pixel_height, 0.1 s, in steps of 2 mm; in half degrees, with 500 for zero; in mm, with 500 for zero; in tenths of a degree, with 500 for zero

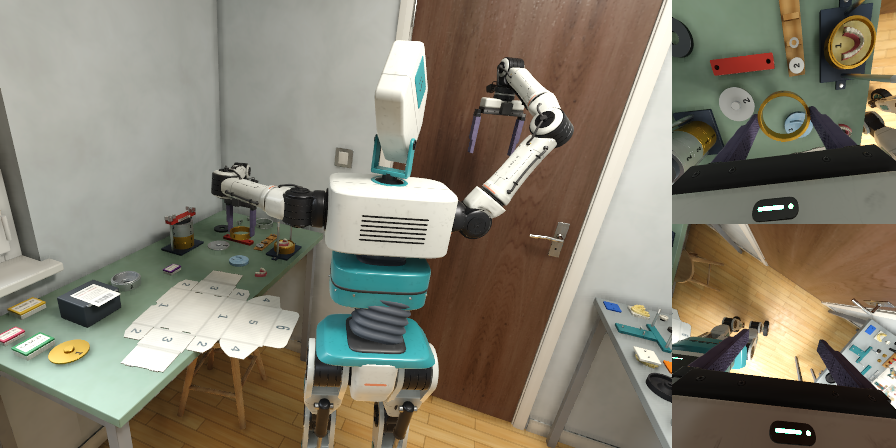R 544 208 1280, 0 100 0, 100 0 4, 128. L -341 658 1457, 0 100 -1, 95 0 -32, 91. Base. Camera 1566, 3 38 93, 100 -9 0

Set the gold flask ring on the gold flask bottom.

R490150679 L252229452501499500494 B500500500
